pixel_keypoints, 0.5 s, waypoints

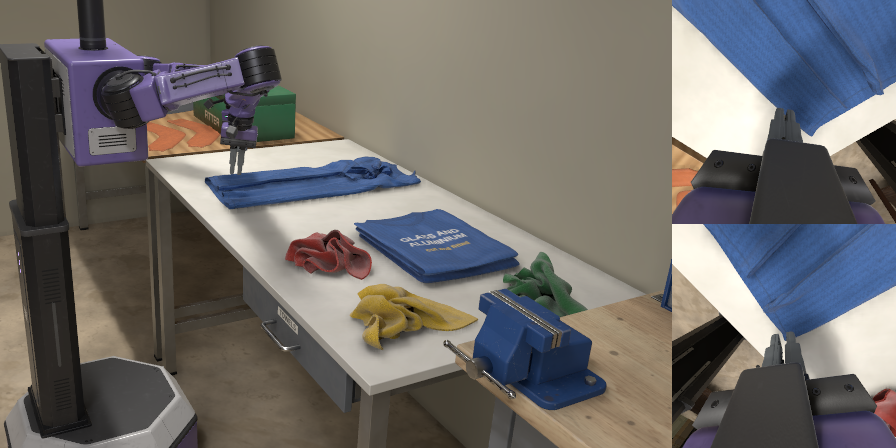R -274 -151 2076, -14 90 40, 99 11 10, 9. L -284 -229 2262, 6 92 39, -45 38 -81, 3. Base. Camera 1546, 5 -93 -37

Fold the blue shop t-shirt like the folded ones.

R415381510411445507418444509 L392351508390409509394409504 B500500500
